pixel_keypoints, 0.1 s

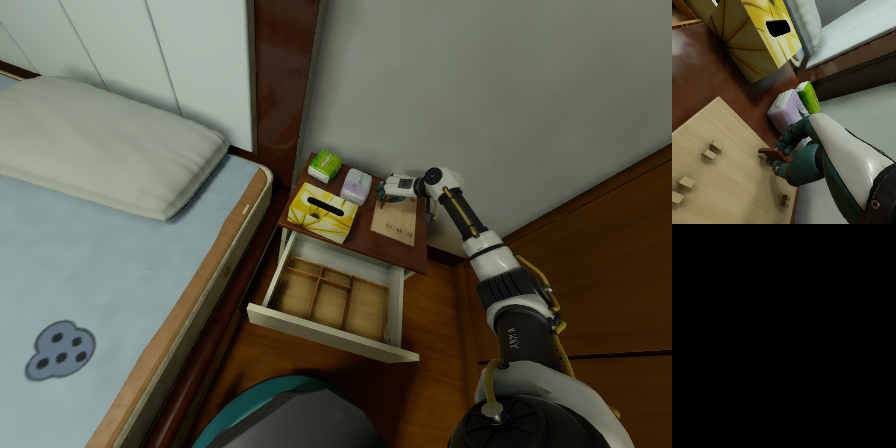R 175 -90 790, -15 21 97, -93 -36 -7, 14, tips 15 32 125, 24 61 125, 6 61 126, -10 41 66, -21 39 59. Base. Head -33 31. Camera 766, 26 -53 -80

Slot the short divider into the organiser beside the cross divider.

R562443503t500500500i500500500m500500500r500500500l500500500 B500500500
